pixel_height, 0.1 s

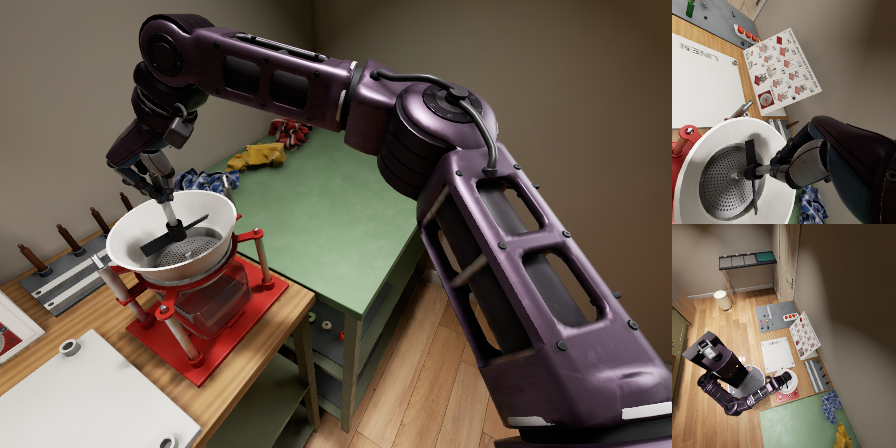R -247 249 348, 0 99 13, -99 2 -11, 0, tips 13 30 104, 19 37 104, 3 46 105, -9 36 47, -18 35 43. Base. Head -14 41. Camera 529, 0 66 75, 100 0 0

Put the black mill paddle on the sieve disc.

R162203266500500500500t502514495i499498498m501488493r500500500l500500500 B500500500
